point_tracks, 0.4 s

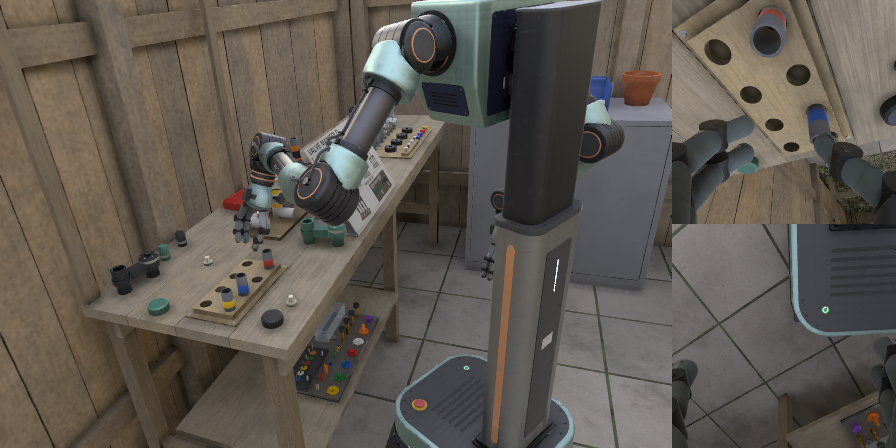R 527 133 1540, 8 90 43, -77 33 -54, 126, tips 0 -75 146, 12 74 147, -12 74 147. L -217 42 1206, -24 95 18, 63 30 -72, 44, tips 0 31 145, 12 -30 147, -12 -30 146. Base. Camera 1451, -8 -90 -43
0: (502.9, 231.2, 1.488)
1: (513.3, 256.3, 1.579)
2: (486.3, 273.5, 1.500)
3: (0.000, -0.075, 0.146)
4: (0.012, 0.074, 0.147)
5: (-0.012, 0.074, 0.147)
10: (258.2, 193.5, 1.184)
11: (254.6, 244.0, 1.183)
12: (241.7, 235.7, 1.229)
13: (0.000, 0.031, 0.145)
14: (0.012, -0.030, 0.147)
15: (-0.012, -0.030, 0.146)
base: (0.000, 0.000, 0.000)

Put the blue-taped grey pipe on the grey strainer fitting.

0: (502.9, 231.3, 1.487)
1: (513.3, 256.3, 1.579)
2: (486.2, 273.5, 1.500)
10: (243.7, 211.1, 1.143)
11: (251.3, 263.1, 1.138)
12: (228.5, 259.4, 1.162)
